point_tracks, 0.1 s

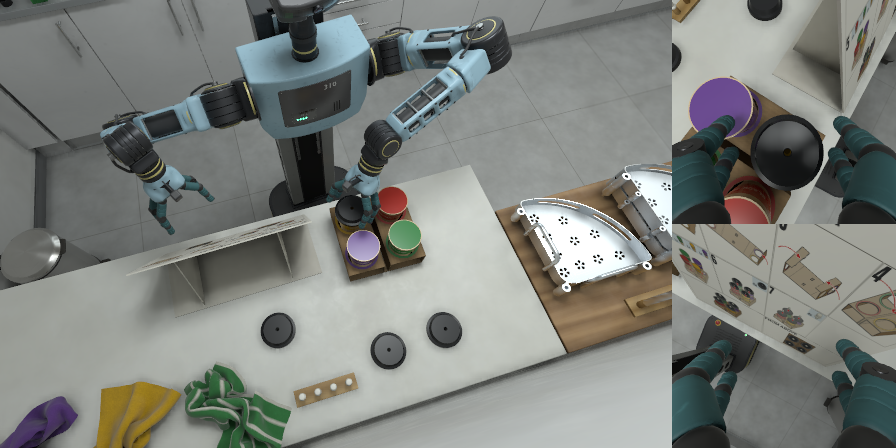R -364 -35 962, 22 56 80, -69 66 -28, 103, tips 19 -60 131, 19 60 132, -19 60 131, -19 -60 131. L 37 -41 1044, -31 68 66, -74 -61 29, 97, tips 19 57 131, 19 -57 131, -19 -57 131, -19 56 131. Base. Camera 1087, -2 -41 -91
0: (156.8, 176.3, 0.866)
1: (205.2, 192.4, 0.979)
2: (164.7, 225.6, 0.945)
3: (0.019, -0.060, 0.131)
4: (0.019, 0.060, 0.132)
5: (-0.019, 0.060, 0.131)
6: (-0.019, -0.060, 0.131)
10: (365.7, 172.5, 0.964)
11: (332.9, 194.3, 1.060)
12: (366.0, 221.0, 1.027)
13: (0.019, 0.057, 0.131)
14: (0.019, -0.057, 0.131)
15: (-0.019, -0.057, 0.131)
16: (-0.019, 0.056, 0.131)
base: (0.000, 0.000, 0.000)

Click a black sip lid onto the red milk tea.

0: (157.0, 176.2, 0.866)
1: (205.4, 192.3, 0.979)
2: (164.7, 225.6, 0.945)
4: (0.019, 0.060, 0.131)
6: (-0.019, -0.059, 0.131)
10: (379.4, 181.4, 0.943)
11: (344.0, 209.6, 1.026)
12: (383.6, 231.4, 0.999)
16: (-0.019, 0.057, 0.131)
